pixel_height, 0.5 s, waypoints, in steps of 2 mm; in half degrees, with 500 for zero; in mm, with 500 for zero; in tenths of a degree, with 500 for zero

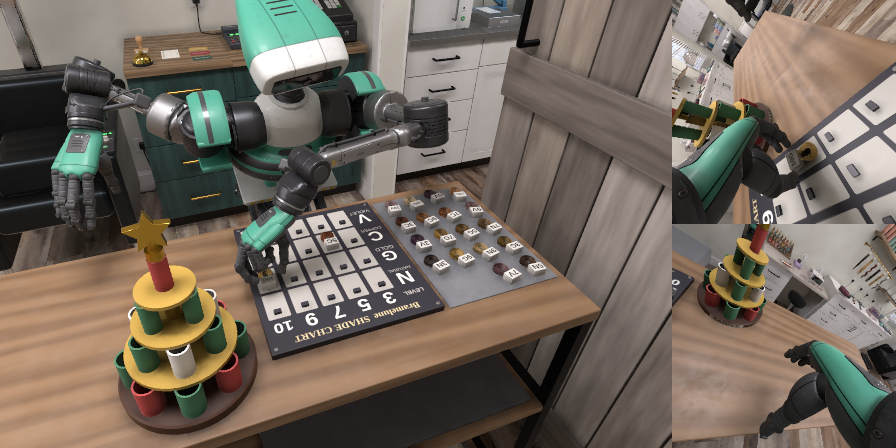R -437 479 708, 0 100 -1, -4 -1 -100, 96, tips 15 -12 123, 21 106 124, 4 106 125, -13 107 122, -28 104 102. L -130 592 647, 10 98 -16, 93 -4 37, 37, tips 15 -21 124, 24 -73 125, 6 -74 125, -10 -42 60, -22 -41 54. Base. Camera 1503, 0 60 80, 100 0 0

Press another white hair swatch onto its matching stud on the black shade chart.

R101204512 L280272453504500491501t500501500i500499500m501501500r501502505l501501505
